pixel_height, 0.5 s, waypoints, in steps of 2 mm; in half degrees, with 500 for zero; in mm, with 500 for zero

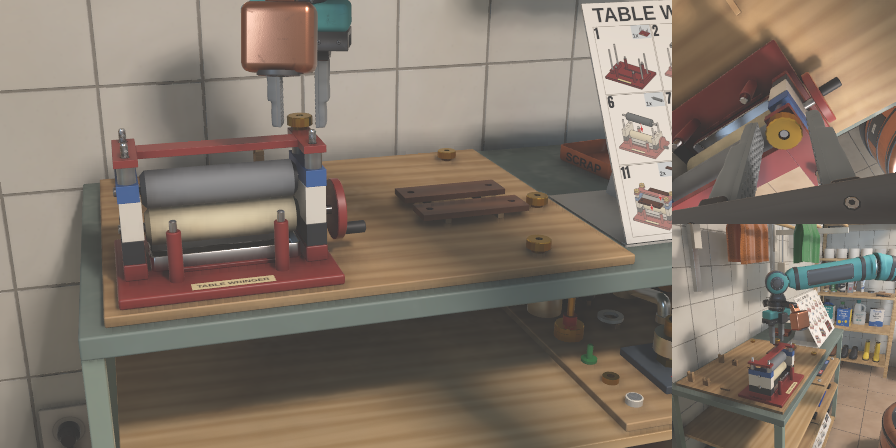R -42 221 931, 0 100 0, 100 0 -10, 36. Camera 1149, 0 35 94, 100 1 0

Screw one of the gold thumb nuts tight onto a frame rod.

R298114464500589500477
